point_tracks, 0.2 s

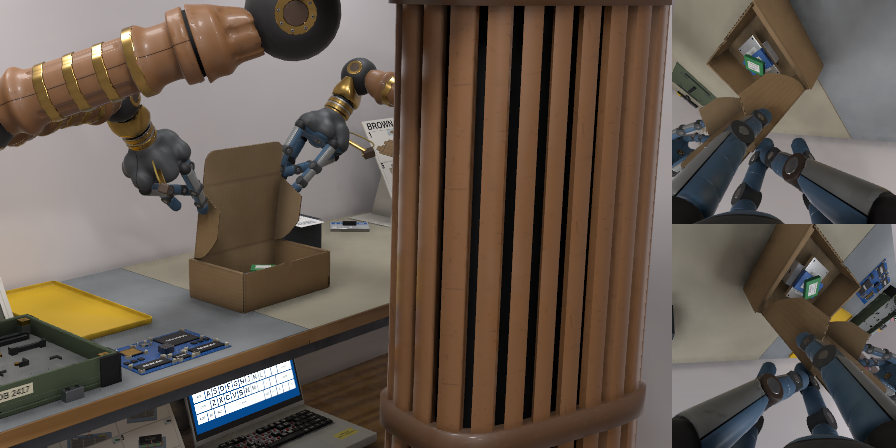R -97 -87 2183, -52 83 -19, -61 -52 -59, 0, tips 0 27 160, 31 5 189, -1 36 190, -32 3 190. L -290 -39 1974, 32 63 71, -39 77 -50, 0, tips 0 -26 162, 30 -5 189, -1 -35 190, -32 -4 190. Base. Camera 1412, 1 -97 -23
0: (319.3, 136.1, 2.206)
1: (292.5, 184.6, 2.189)
2: (286.5, 179.4, 2.177)
3: (0.000, 0.027, 0.160)
4: (0.031, 0.005, 0.189)
5: (-0.001, 0.036, 0.190)
6: (-0.032, 0.003, 0.190)
10: (156.5, 160.7, 1.888)
11: (181.5, 206.4, 1.969)
12: (186.3, 198.5, 1.979)
13: (0.000, -0.026, 0.162)
14: (0.030, -0.005, 0.189)
15: (-0.001, -0.035, 0.190)
16: (-0.032, -0.004, 0.190)
base: (0.000, 0.000, 0.000)

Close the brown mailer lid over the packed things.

0: (325.8, 143.8, 2.193)
1: (298.9, 192.6, 2.175)
2: (292.9, 187.4, 2.163)
3: (0.000, 0.028, 0.160)
4: (0.032, 0.006, 0.190)
5: (-0.001, 0.034, 0.189)
6: (-0.033, 0.003, 0.190)
10: (166.5, 168.9, 1.879)
11: (191.3, 214.4, 1.959)
12: (196.1, 206.4, 1.970)
13: (0.000, -0.029, 0.159)
14: (0.032, -0.006, 0.189)
15: (-0.001, -0.031, 0.189)
